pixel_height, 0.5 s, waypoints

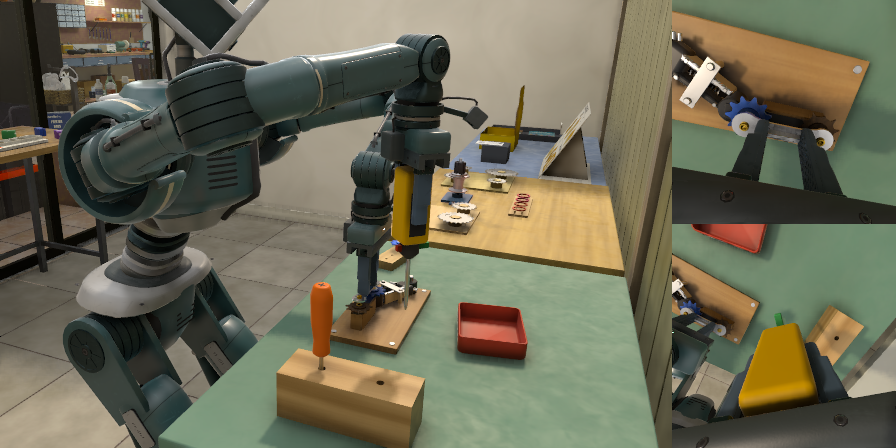R 112 243 795, 0 100 1, 36 1 -93, 42. L 67 434 967, -1 100 0, -37 0 -93, 31. Base. Camera 516, 1 32 95, 100 -2 0

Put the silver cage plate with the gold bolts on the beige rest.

R409209275500500500490 L372256112500480500495 B500500500
